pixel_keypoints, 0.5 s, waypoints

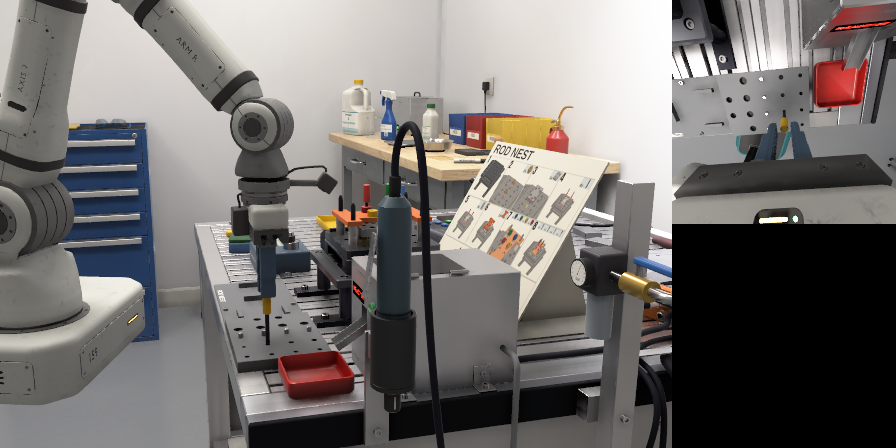R -97 87 969, 0 98 21, 25 20 -95, 19. Camera 1190, -1 -98 -21

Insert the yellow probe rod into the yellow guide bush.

R429485504
